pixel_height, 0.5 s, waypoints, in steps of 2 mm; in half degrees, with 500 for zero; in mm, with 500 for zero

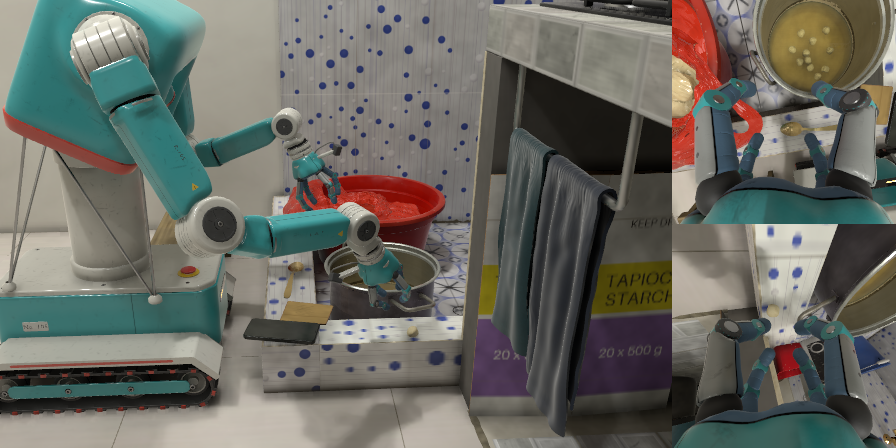R 118 633 1198, 38 87 32, 53 -48 70, 39, tips 0 -28 123, 24 0 123, 0 24 123, -24 0 123. L -32 549 1554, 41 91 -5, 55 -29 -78, 79, tips 0 46 123, 46 0 123, 0 -46 123, -46 0 123. Camera 859, 0 37 93, 100 0 0

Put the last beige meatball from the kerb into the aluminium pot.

R397305098472499481501t500501501i502500501m500502501r498500501 L323199155500499500501t500500500i500500500m500500500r500500500
